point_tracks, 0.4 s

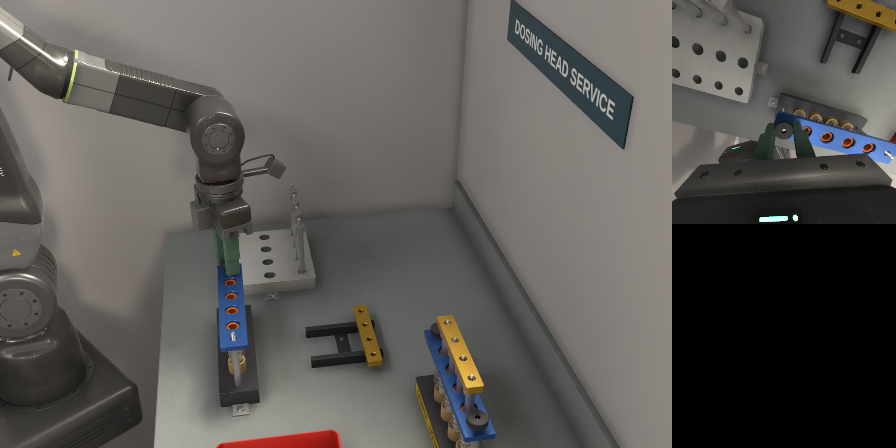R -167 59 1245, 2 86 52, 49 44 -75, 24. Camera 809, -2 -86 -51
0: (220.2, 192.9, 1.183)
1: (221.6, 254.1, 1.261)
2: (232.8, 267.7, 1.228)

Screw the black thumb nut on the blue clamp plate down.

0: (220.5, 193.1, 1.183)
1: (219.9, 251.9, 1.267)
2: (235.2, 270.4, 1.222)
